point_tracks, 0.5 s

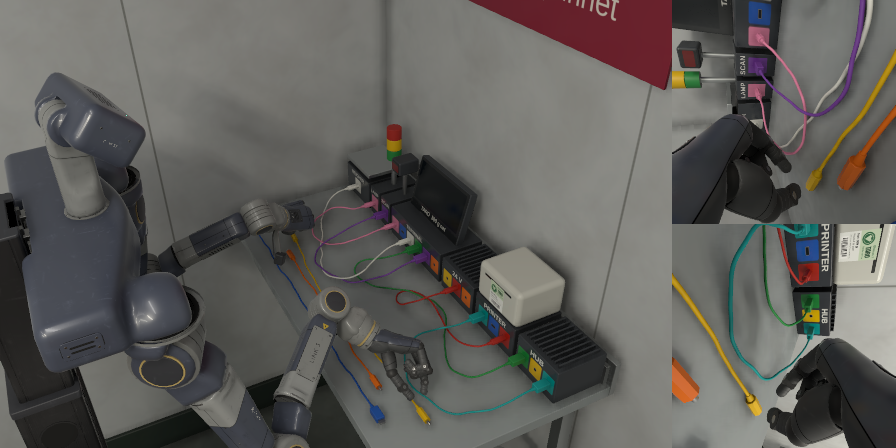R 156 323 1350, 34 93 -13, 91 -29 31, 5, tips 15 32 124, 15 61 126, 7 44 74, -10 40 66, -21 39 60. L -106 15 1817, -19 21 96, -94 24 -24, 5, tips 15 -32 124, 16 -61 125, 7 -44 74, -10 -41 66, -22 -39 60. Base. Camera 1091, -5 -82 -57
0: (393.6, 330.6, 1.366)
1: (409.5, 391.8, 1.347)
2: (420.9, 387.1, 1.354)
3: (0.015, 0.032, 0.124)
4: (0.015, 0.061, 0.126)
5: (0.007, 0.044, 0.074)
6: (-0.010, 0.040, 0.066)
7: (-0.021, 0.039, 0.060)
10: (301.0, 218.8, 1.702)
11: (289.9, 229.8, 1.814)
12: (299.0, 227.5, 1.820)
13: (0.015, -0.032, 0.124)
14: (0.016, -0.061, 0.125)
15: (0.007, -0.044, 0.074)
16: (-0.010, -0.041, 0.066)
17: (-0.022, -0.039, 0.060)
base: (0.000, 0.000, 0.000)

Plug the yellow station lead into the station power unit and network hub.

0: (393.5, 344.5, 1.386)
1: (409.5, 404.8, 1.367)
2: (420.7, 400.0, 1.375)
3: (0.015, 0.033, 0.124)
4: (0.015, 0.062, 0.126)
7: (-0.021, 0.039, 0.059)
10: (301.7, 230.8, 1.723)
11: (290.9, 240.9, 1.835)
12: (299.9, 238.6, 1.841)
13: (0.015, -0.033, 0.124)
14: (0.015, -0.061, 0.125)
15: (0.006, -0.043, 0.074)
17: (-0.021, -0.039, 0.059)
